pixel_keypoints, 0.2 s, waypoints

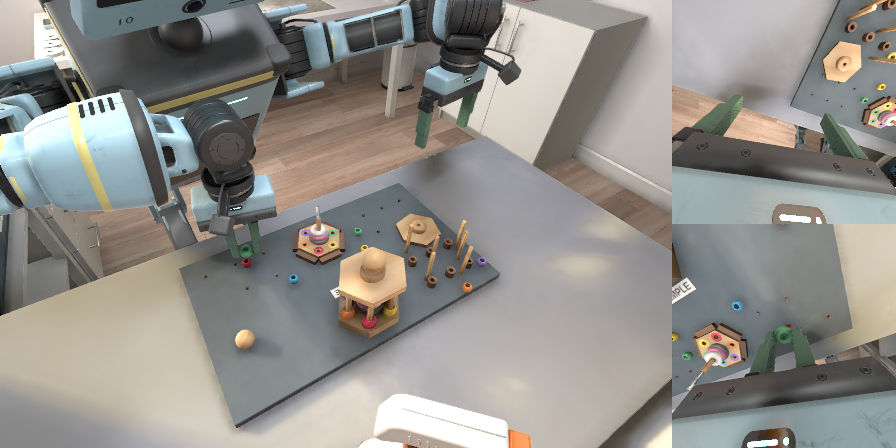R -148 37 601, -1 71 71, -95 21 -23, 23. L 203 -179 702, -1 70 71, -78 44 -44, 110. Base. Camera 531, 1 -71 -71

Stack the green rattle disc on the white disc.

R452382503468473501446480503 L620264500 B500500500
